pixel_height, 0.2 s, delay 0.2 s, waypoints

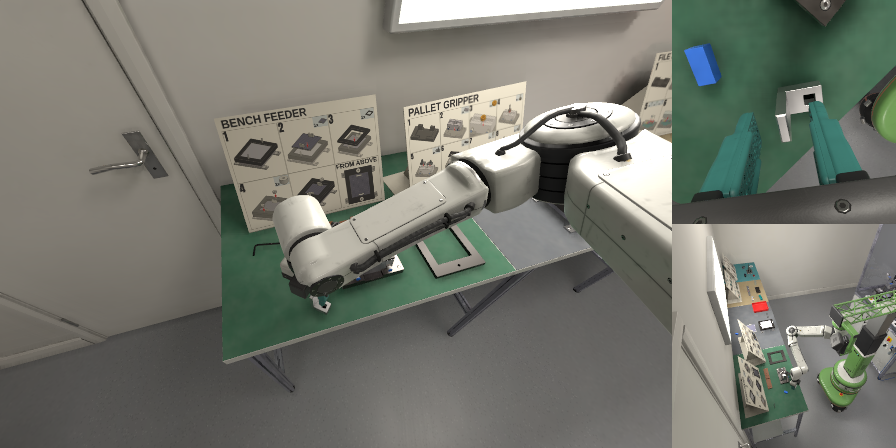R -48 509 229, 0 100 0, 90 0 -43, 40. Base. Head -22 50. Camera 569, 0 77 64, 100 0 0

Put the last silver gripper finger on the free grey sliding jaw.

R313294049500498500500 B500500500 E499499
